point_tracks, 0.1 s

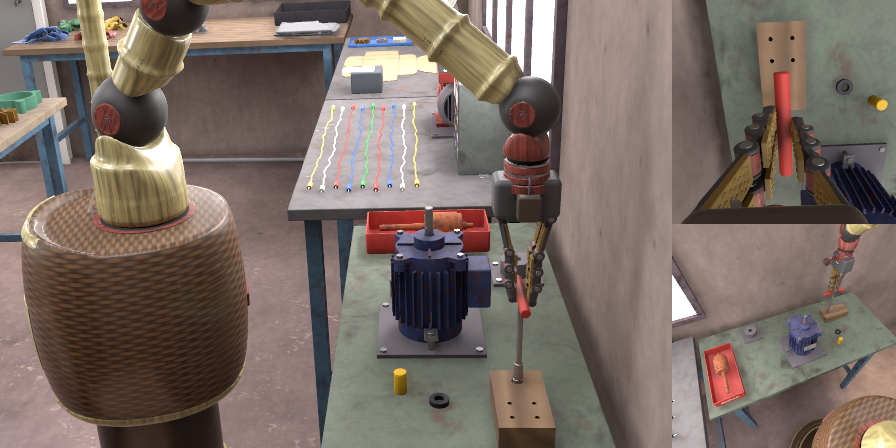R 275 96 1264, 5 92 40, -100 1 9, 13. Base. Camera 796, -5 -92 -39
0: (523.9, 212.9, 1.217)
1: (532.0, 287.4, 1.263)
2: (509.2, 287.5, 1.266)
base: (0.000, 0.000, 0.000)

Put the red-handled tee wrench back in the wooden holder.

0: (522.9, 212.9, 1.219)
1: (527.1, 287.5, 1.264)
2: (513.4, 287.5, 1.267)
